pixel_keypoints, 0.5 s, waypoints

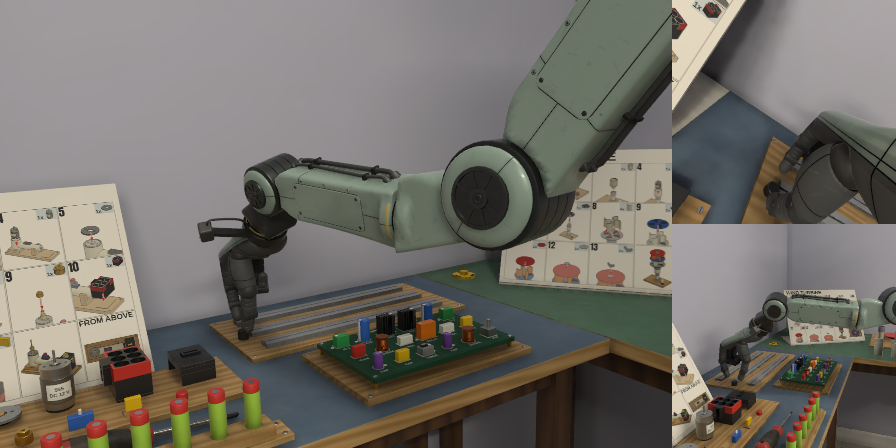R -150 147 960, 1 97 23, -43 -20 88, 16, tips 19 32 149, 21 83 151, 8 52 89, -14 48 80. Base. Camera 1104, -4 -98 -18

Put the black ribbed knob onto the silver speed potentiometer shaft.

R404543504410655507405645500t500505500i500494500m500500500r500500499 B500500500
